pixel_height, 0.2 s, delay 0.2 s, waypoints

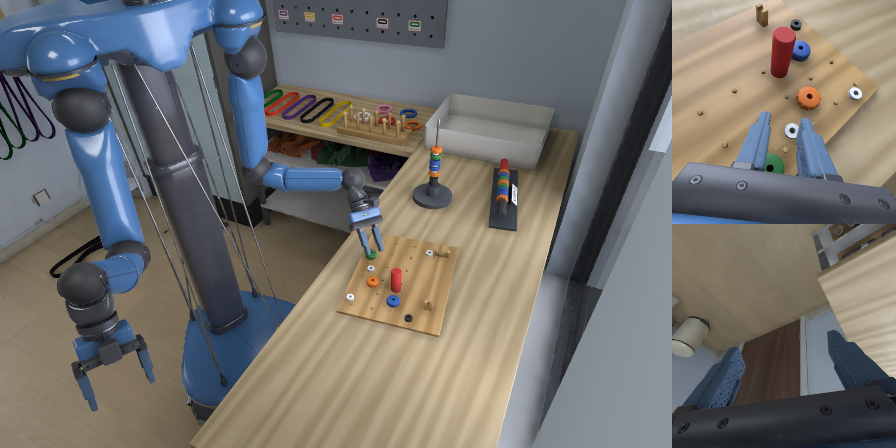R -459 762 473, 11 93 -36, 78 15 61, 94. L 58 928 1015, 24 71 -66, -94 0 -35, 32. Base. Camera 1003, -4 63 78, 100 6 0

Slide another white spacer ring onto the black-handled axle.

R121387241 L370257061499501500500 B500500500
